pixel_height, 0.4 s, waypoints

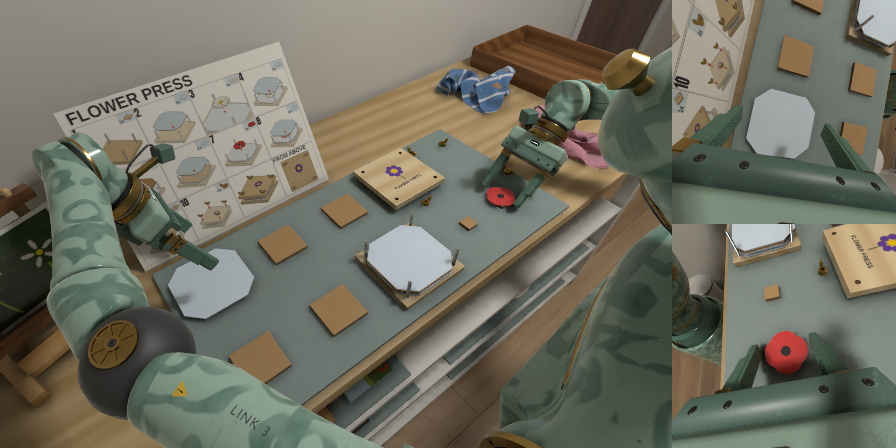R 324 563 616, -56 72 -42, -60 -1 80, 68. L -248 493 434, 43 88 17, 59 -13 -80, 110. Base. Camera 595, -2 73 69, 100 3 0

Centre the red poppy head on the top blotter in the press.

R502190032500500500494 L195241102 B500500500
